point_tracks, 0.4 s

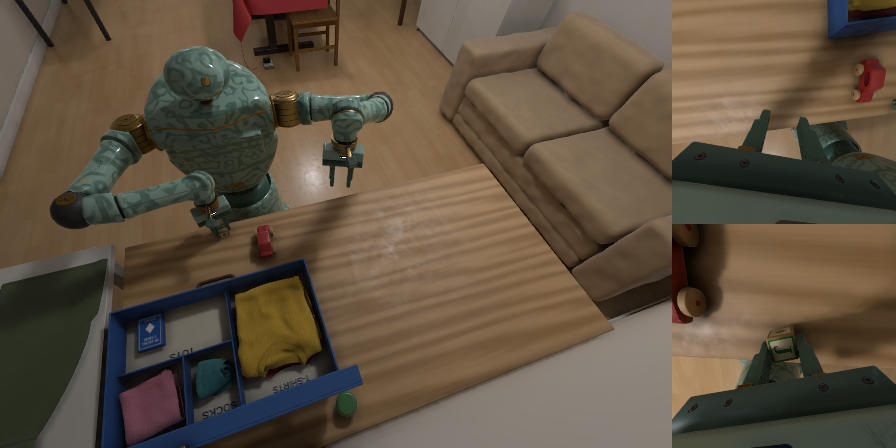R -391 18 1037, 3 62 79, -83 45 -33, 34. L 13 -126 913, -6 68 73, -100 -6 -3, 38. Base. Camera 1677, 4 -54 -84
0: (208.1, 205.1, 0.943)
1: (228.0, 224.8, 1.046)
2: (213.0, 232.0, 1.028)
10: (342.6, 146.8, 0.825)
11: (329.6, 180.5, 0.912)
12: (349.0, 181.8, 0.914)
base: (0.000, 0.000, 0.000)

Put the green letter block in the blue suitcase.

0: (206.2, 202.4, 0.928)
1: (226.1, 222.9, 1.031)
2: (212.0, 229.6, 1.015)
10: (342.6, 146.9, 0.825)
11: (329.6, 180.6, 0.912)
12: (349.0, 181.9, 0.914)
